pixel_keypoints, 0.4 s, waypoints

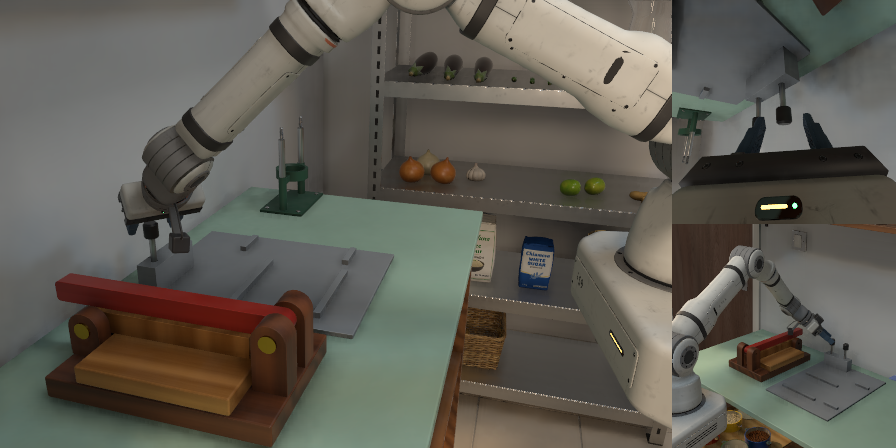R -290 -2 976, -40 36 84, -85 19 -49, 54. Base. Camera 489, 1 -93 -37

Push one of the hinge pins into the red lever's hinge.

R329457511339496509293508510 B500500500
